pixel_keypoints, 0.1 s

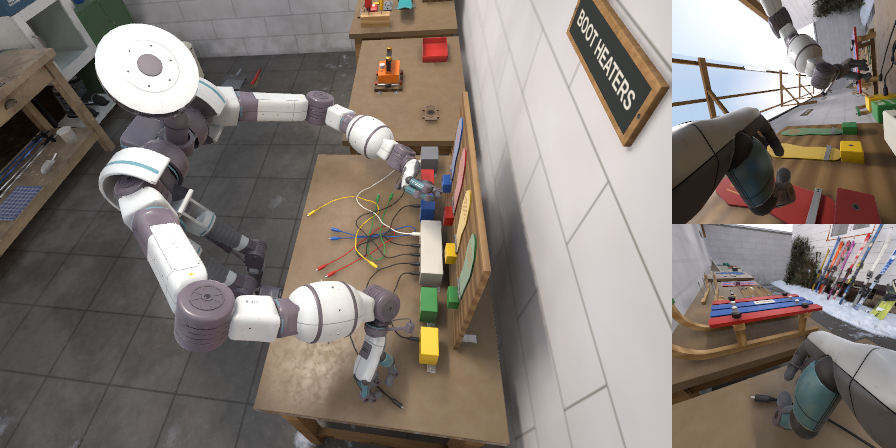R 133 458 1005, 41 81 42, -74 56 -36, 11, tips 24 36 133, 26 80 135, 8 55 93. L 316 -81 1136, 72 53 -45, 61 -17 77, 11, tips 24 -36 133, 26 -80 136, 9 -54 93. Base. Camera 1127, -11 -62 -78

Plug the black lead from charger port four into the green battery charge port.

R533707500554741502544756499t500500500i500499500m500500499 L569432500603459503597461497i500500500m500500500 B500500500
